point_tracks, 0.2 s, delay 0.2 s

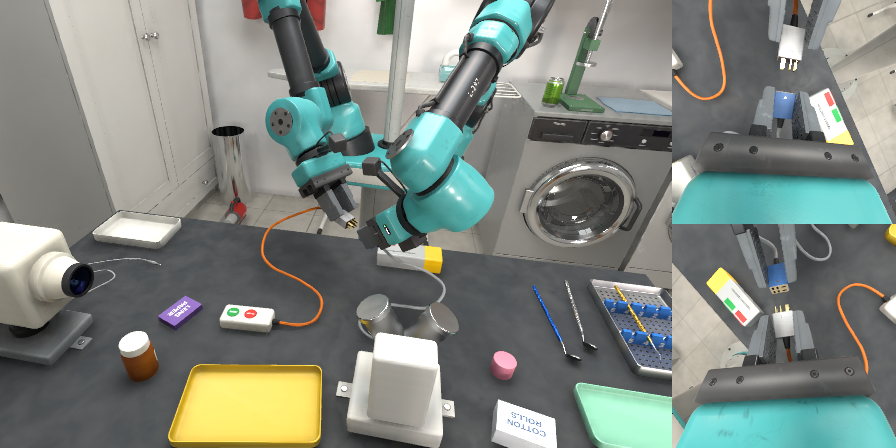R 10 -28 733, 48 88 -3, -71 37 -60, 24. L 66 17 697, -52 30 79, 70 -37 61, 24. Camera 503, 2 -85 -53
0: (309.5, 152.0, 0.737)
1: (348.4, 204.2, 0.746)
2: (331.9, 212.3, 0.720)
10: (419.4, 210.3, 0.602)
11: (380.3, 227.9, 0.711)
12: (364.1, 237.6, 0.684)

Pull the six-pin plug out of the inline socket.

0: (297.4, 164.3, 0.694)
1: (333.6, 222.2, 0.692)
2: (324.9, 226.4, 0.681)
10: (409.4, 230.1, 0.628)
11: (373.6, 252.5, 0.730)
12: (366.2, 256.9, 0.718)
